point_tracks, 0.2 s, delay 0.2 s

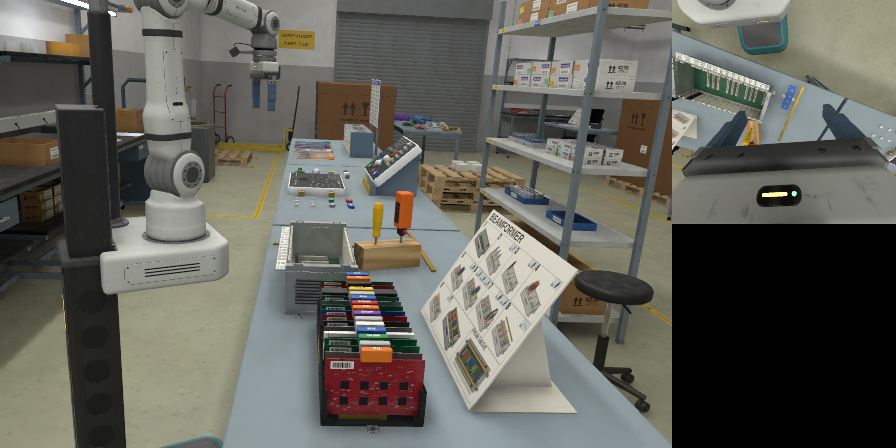R -209 -342 1616, -5 97 25, -47 -24 85, 110. Base. Camera 549, 5 -97 -26
0: (263.1, 61.2, 1.586)
1: (271.0, 105.9, 1.561)
2: (254.6, 103.0, 1.671)
base: (0.000, 0.000, 0.000)

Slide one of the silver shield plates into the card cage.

0: (262.8, 61.2, 1.585)
1: (270.7, 106.0, 1.561)
2: (254.3, 103.0, 1.671)
base: (0.018, 0.000, -0.011)
